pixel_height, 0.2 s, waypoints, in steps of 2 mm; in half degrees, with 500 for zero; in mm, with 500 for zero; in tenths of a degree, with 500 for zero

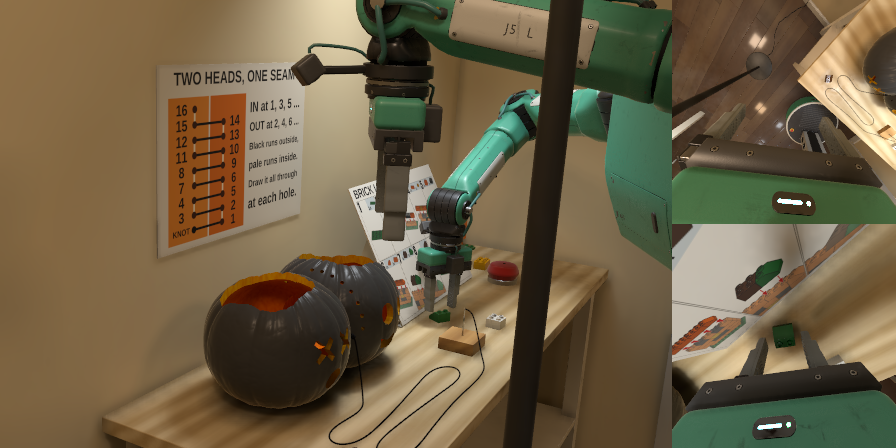R 247 549 1595, 0 100 0, 85 0 52, 49. L 63 182 802, 0 100 0, -1 0 100, 110. Base. Camera 1345, 1 24 97, 100 -5 0

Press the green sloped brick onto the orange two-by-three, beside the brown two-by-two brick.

R439310389500500500500 L388213582 B500500500
